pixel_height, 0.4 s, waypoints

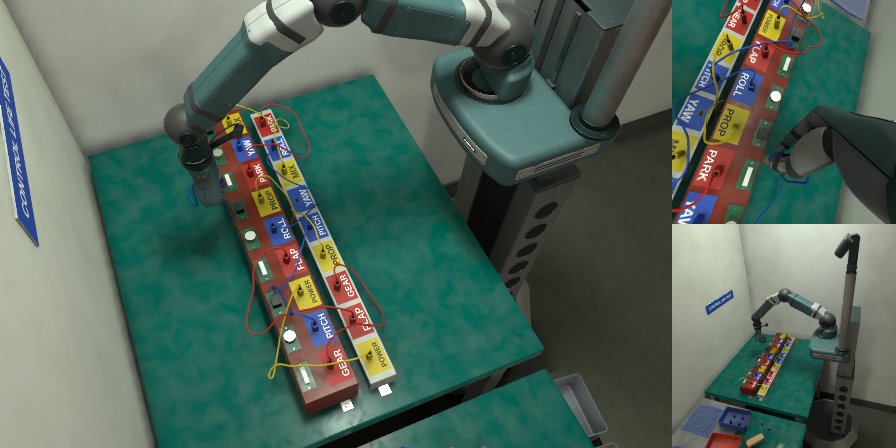R -246 1076 809, 3 79 61, 1 61 -79, 2, tips 15 34 125, 16 56 126, 7 45 65. Base. Camera 1226, 0 83 55, 100 0 0

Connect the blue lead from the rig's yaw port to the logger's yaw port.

R235172181494528519498t502516495i502485495m500500498 B500500500
